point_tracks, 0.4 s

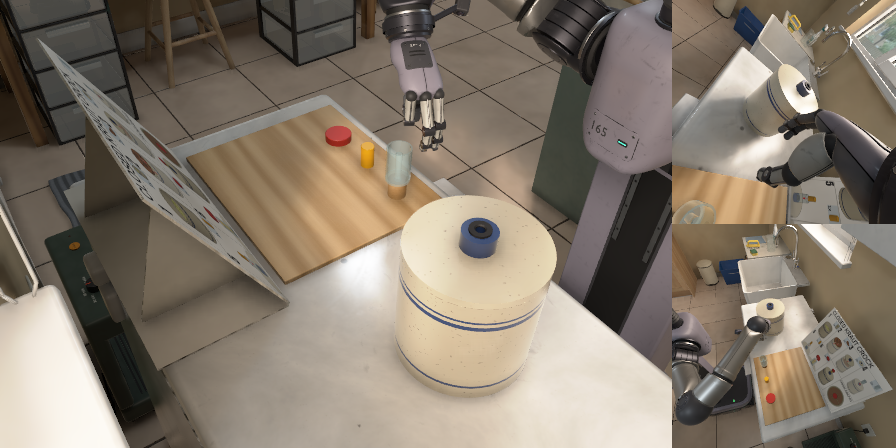R 114 -126 848, 1 74 68, 16 66 -73, 54, tips 12 6 104, 20 72 105, 6 72 106, -9 33 55. Base. Camera 684, -2 -73 -68
0: (429.1, 42.8, 0.767)
1: (414.3, 112.1, 0.875)
2: (429.0, 143.3, 0.821)
3: (0.012, 0.006, 0.104)
4: (0.020, 0.072, 0.105)
5: (0.006, 0.072, 0.106)
6: (-0.009, 0.033, 0.055)
base: (0.000, 0.000, 0.000)

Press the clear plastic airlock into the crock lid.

0: (406.4, 44.2, 0.855)
1: (394.2, 106.6, 0.963)
2: (409.9, 134.4, 0.910)
3: (0.013, 0.006, 0.104)
5: (0.006, 0.073, 0.106)
6: (-0.009, 0.034, 0.055)
